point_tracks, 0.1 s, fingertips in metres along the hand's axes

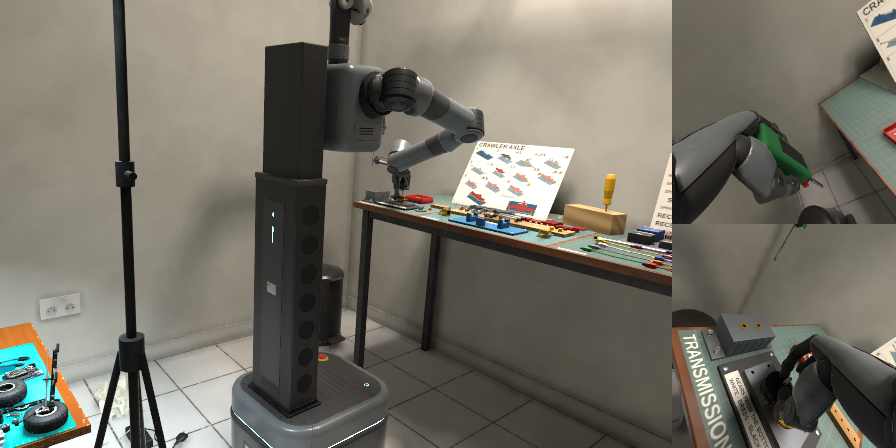R 248 -113 1998, -3 96 29, 31 -26 91, 3, tips 17 32 107, 25 58 110, 6 45 64, -14 43 56. L 179 -403 2228, -5 98 21, -70 11 -71, 36, tips 16 -18 123, 26 -70 124, 6 -70 125, -16 -87 121. Base. Camera 1135, 5 -98 -21
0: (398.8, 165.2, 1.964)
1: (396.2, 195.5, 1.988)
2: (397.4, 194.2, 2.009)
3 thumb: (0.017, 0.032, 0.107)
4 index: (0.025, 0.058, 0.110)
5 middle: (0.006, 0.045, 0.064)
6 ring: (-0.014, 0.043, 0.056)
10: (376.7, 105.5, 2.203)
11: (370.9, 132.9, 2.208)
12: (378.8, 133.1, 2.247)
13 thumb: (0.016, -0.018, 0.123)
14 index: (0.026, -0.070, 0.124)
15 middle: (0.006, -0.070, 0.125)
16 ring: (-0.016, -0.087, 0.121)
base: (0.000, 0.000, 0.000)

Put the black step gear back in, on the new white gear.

0: (398.8, 164.8, 1.964)
1: (396.2, 195.1, 1.987)
2: (397.5, 193.7, 2.010)
3 thumb: (0.017, 0.030, 0.107)
4 index: (0.025, 0.059, 0.109)
5 middle: (0.006, 0.045, 0.063)
6 ring: (-0.013, 0.043, 0.056)
10: (376.8, 105.1, 2.202)
11: (372.0, 132.6, 2.213)
12: (377.9, 132.7, 2.241)
13 thumb: (0.022, -0.055, 0.111)
14 index: (0.024, -0.046, 0.116)
15 middle: (0.006, -0.055, 0.119)
